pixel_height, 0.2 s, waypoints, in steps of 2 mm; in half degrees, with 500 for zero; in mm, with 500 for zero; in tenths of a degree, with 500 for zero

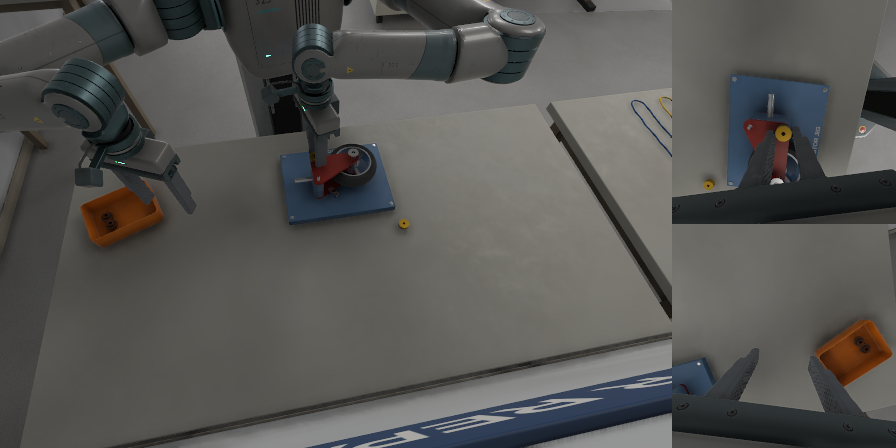R -315 579 352, 0 100 0, -97 1 24, 80. L -28 627 512, 0 100 0, -43 0 90, 28. Base. Camera 1508, 2 88 47, 100 -2 0

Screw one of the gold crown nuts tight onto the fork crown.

R168200465 L320152440500500500500 B500500500
